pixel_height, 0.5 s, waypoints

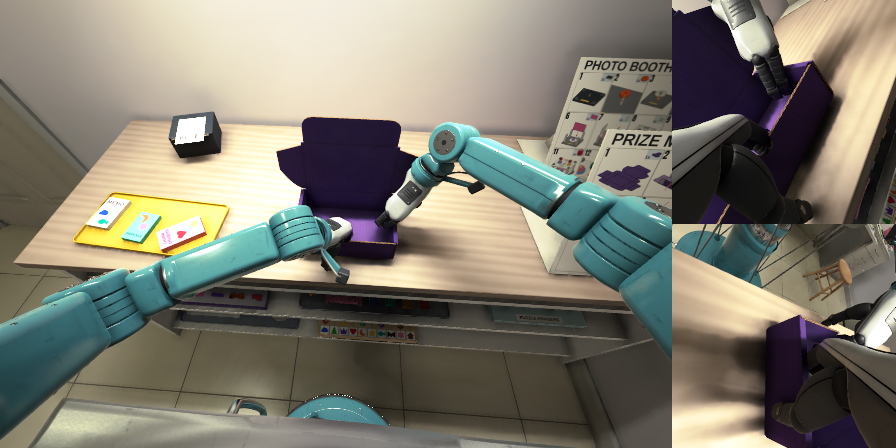R 143 527 402, 1 92 38, -75 26 -61, 17, tips 11 42 123, 16 77 125, 3 73 127. L -1 545 307, -4 100 -3, -50 -5 -86, 49, tips 15 -15 125, 21 -77 125, 4 -81 125. Base. Head 5 54. Camera 564, 0 81 58, 100 0 0

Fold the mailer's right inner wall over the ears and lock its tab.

R395215036501499500489t516510500i502499500m500500500 L333256009498500502504t500500500i500491500m500501500 E500500
